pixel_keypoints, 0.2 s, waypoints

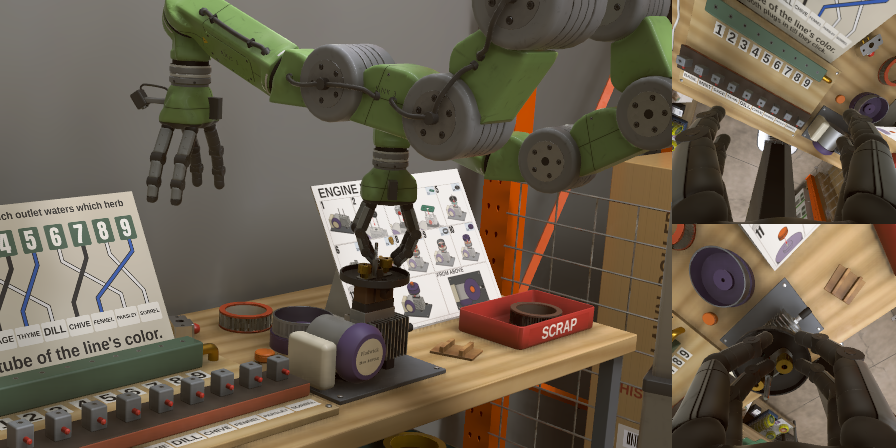R 82 52 1876, -5 98 21, 100 3 9, 23, tips 18 -20 147, 18 20 147, -18 20 147, -18 -20 147. L -217 -54 1638, -5 98 21, 31 -18 93, 126, tips 18 74 147, 18 -74 147, -18 -74 147, -18 74 147. Base. Camera 635, 5 -98 -21

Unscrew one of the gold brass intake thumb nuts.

R556440499537543503565547496t500500500i500500500m500501500r500499500 L354321500 B500500500
